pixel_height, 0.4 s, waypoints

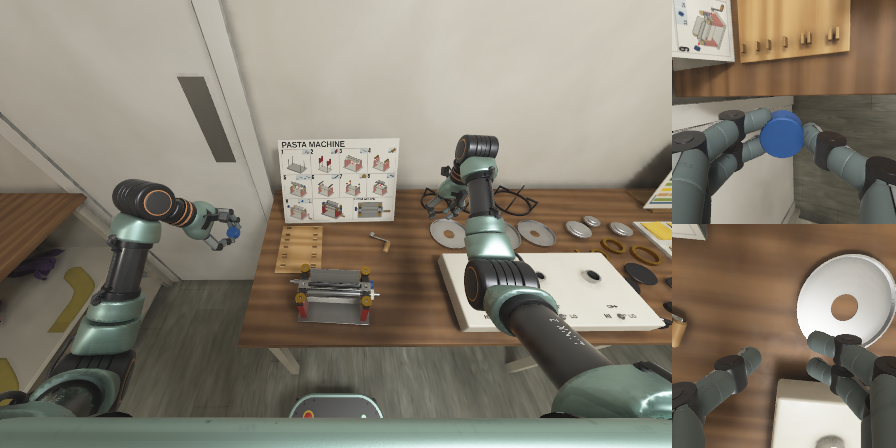R 334 534 503, 0 100 4, 99 0 16, 34, tips 0 -26 146, 12 25 146, -12 25 147. L -289 497 398, 26 89 38, -7 41 -91, 21, tips 0 20 145, 12 -17 146, -12 -19 145. Base. Head 0 49. Camera 671, 0 76 65, 100 0 0

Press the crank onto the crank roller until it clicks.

R442213139502440497501t500500500i500500501m500501500 L214229191502495517485t500465482i500528487m500532482 B500500500 E500500
